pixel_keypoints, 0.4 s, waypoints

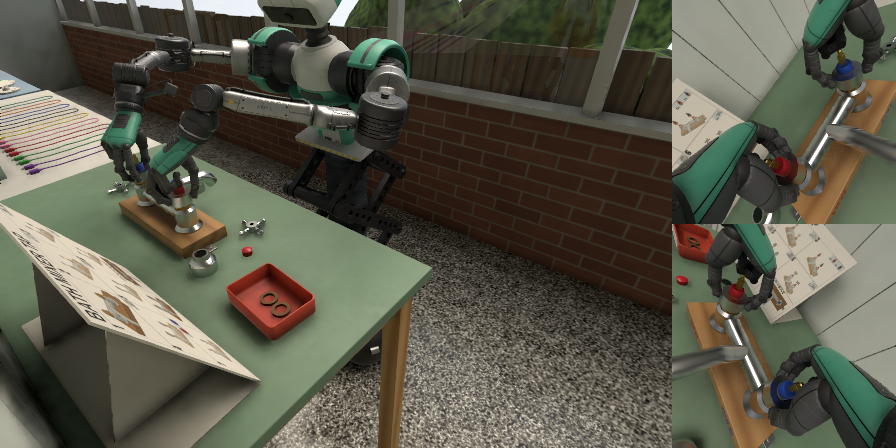R -467 -124 955, 3 82 58, -14 57 -81, 38, tips 14 19 124, 24 72 125, 7 73 125, -10 40 61, -21 40 55. L -333 -61 853, 4 83 56, 93 -25 29, 38, tips 14 -19 124, 24 -72 125, 6 -71 125, -10 -40 61, -21 -40 55. Base. Camera 1380, -4 -82 -56

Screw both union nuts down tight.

R286350500314417485295426515t503519496i499491498m500491497r500500497l500500497 L328377502351459482337453522t503482496i499510498m500507498r500500497l500500498 B500500500
